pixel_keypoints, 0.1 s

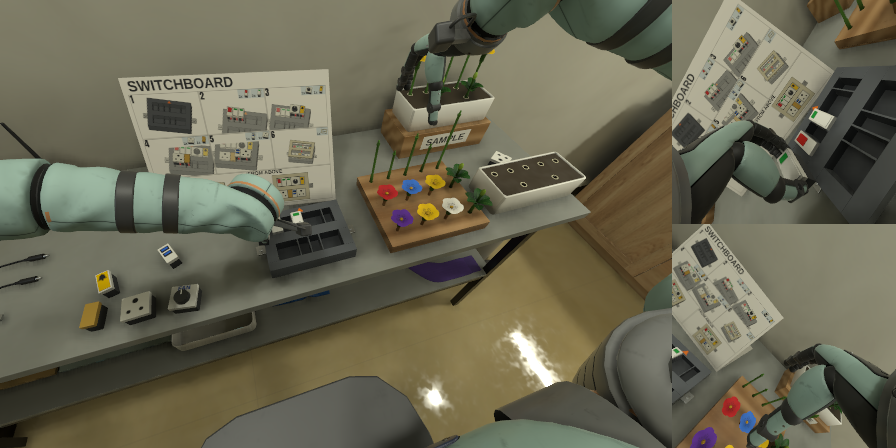R 125 -191 430, -4 60 80, -30 -77 56, 81, tips 13 -10 103, 18 89 104, 3 90 105. L -146 9 566, -16 61 78, 16 80 -58, 39, tips 13 -13 104, 18 -65 105, 3 -65 105. Base. Camera 553, 4 -59 -80

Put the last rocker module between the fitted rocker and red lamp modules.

R607173499596342500565291500 L447419541445497541441472522t501479495i500513498m500508498 B500500500
